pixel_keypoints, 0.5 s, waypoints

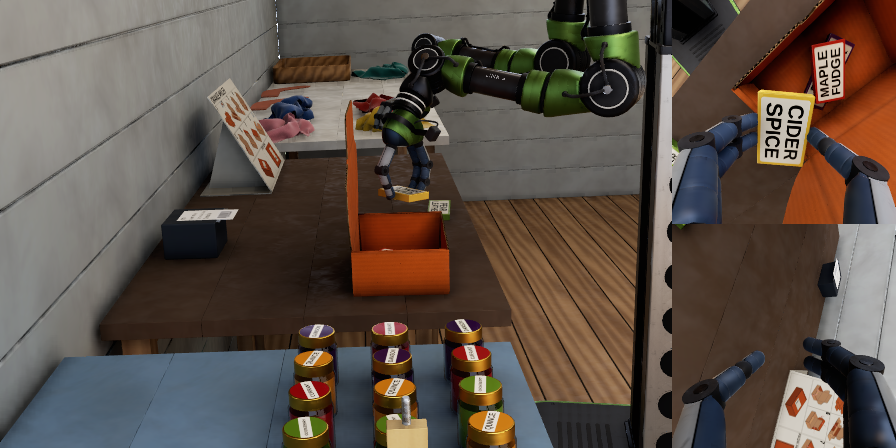R 127 -224 2213, -65 72 -25, -53 -66 -52, 42, tips 0 -30 145, 12 29 147, -12 29 147. L 129 -67 1737, 2 97 23, -76 16 -63, 49, tips 0 32 145, 12 -34 147, -12 -34 146. Base. Camera 1326, -5 -96 -27

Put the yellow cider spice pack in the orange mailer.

R581313500556374499545351501t500501500i500500500m500500500 L559379440550480443566471445t500485497i500513498m500512498 B500500500
